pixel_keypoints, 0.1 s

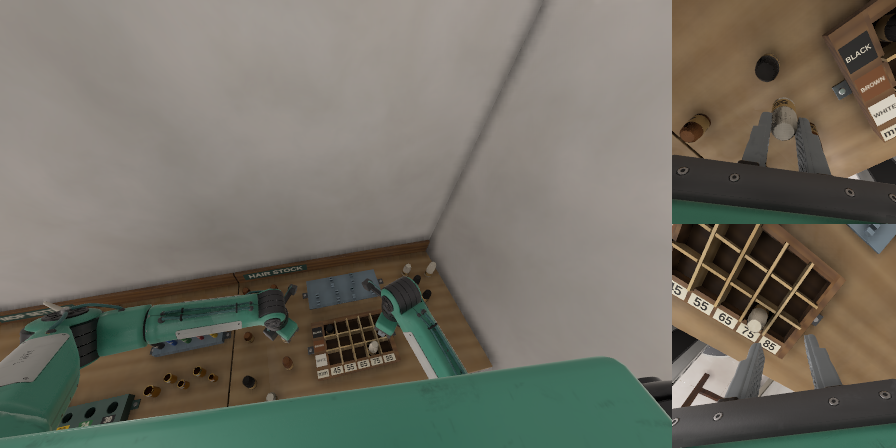R 152 310 695, -1 67 74, 55 -61 57, 42. L -168 355 739, 0 68 73, 83 41 -37, 25. Base. Head -6 47. Camera 882, 0 -68 -73

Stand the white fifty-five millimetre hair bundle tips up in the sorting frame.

R567600553555638547562614545 L457645485465668493460662481 B500500500
